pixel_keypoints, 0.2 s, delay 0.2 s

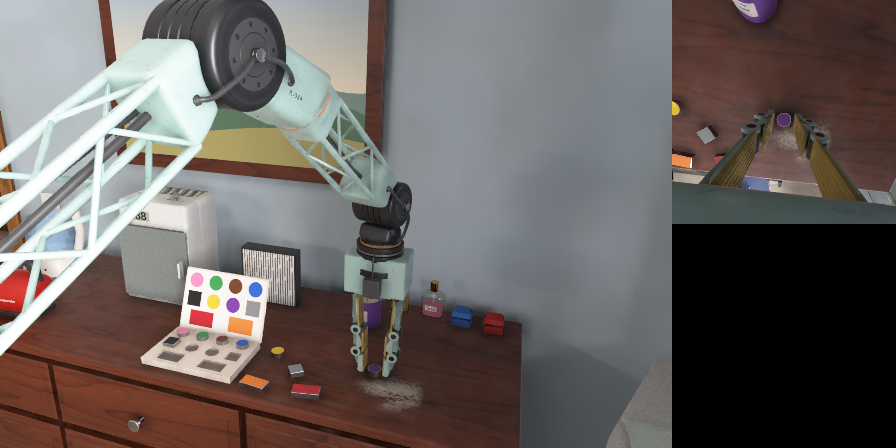R 80 278 1100, -2 94 33, 95 12 -30, 39. Camera 660, 1 -94 -33

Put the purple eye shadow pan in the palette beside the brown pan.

R540624500528698498548704503
